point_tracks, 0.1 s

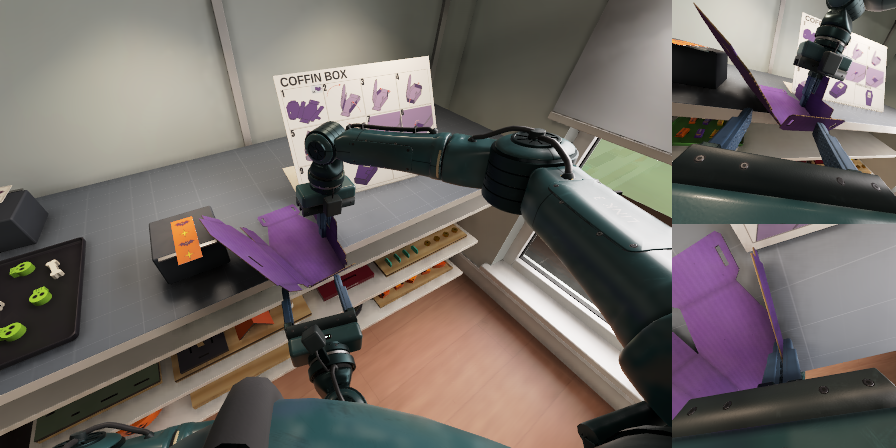R -25 14 646, -4 75 66, 91 -24 33, 1. L -43 118 528, -26 -66 71, 97 -19 17, 85. Base. Head -14 43. Camera 1307, 0 -73 -68
0: (324.9, 184.4, 0.567)
1: (319.5, 230.7, 0.643)
2: (328.3, 228.3, 0.650)
10: (327.2, 352.0, 0.443)
11: (339.4, 281.3, 0.537)
12: (282.6, 294.6, 0.519)
base: (0.000, 0.000, 0.000)
head: (-0.249, 0.753)

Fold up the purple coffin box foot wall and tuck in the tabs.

0: (325.0, 185.0, 0.567)
1: (320.0, 231.0, 0.644)
2: (328.3, 228.8, 0.651)
10: (315.6, 350.6, 0.444)
11: (338.4, 281.6, 0.536)
12: (280.9, 288.9, 0.527)
head: (-0.248, 0.751)
